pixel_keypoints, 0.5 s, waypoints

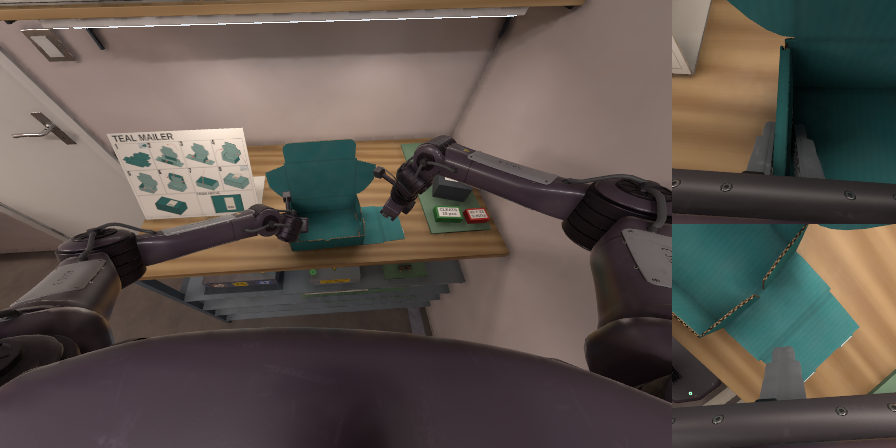R 164 -34 754, -13 37 92, 56 -74 37, 0. L -158 -1 832, -15 -5 99, 99 0 15, 16. Base. Head 3 58. Camera 733, 0 -53 -85

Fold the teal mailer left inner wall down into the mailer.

R582466521562488525566484522 L453505519458502515451502517 B500500500
